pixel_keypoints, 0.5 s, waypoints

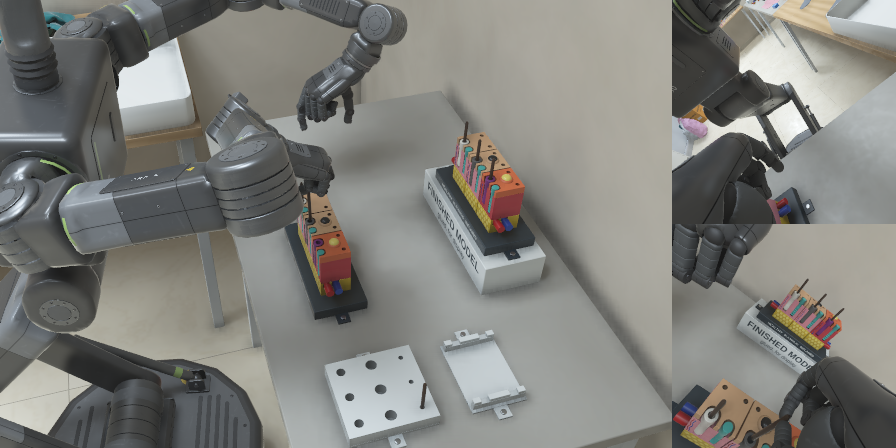R -44 -52 1312, 7 69 72, 95 -26 15, 0, tips 17 37 106, 19 52 108, 7 45 63, -10 43 56, -22 42 51. L -20 -199 1445, 1 74 67, 97 -18 19, 49, tips 15 -3 124, 15 -90 125, 6 -44 74, -10 -41 66, -21 -39 59. Base. Camera 1037, -1 -73 -68

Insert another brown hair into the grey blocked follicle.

R467407523468485522482480522t501505497i501494497m500499500r500499501l500500500 L488263500507341501469349500t500500500i500500500m500500500r500500499l500500500 B500500500
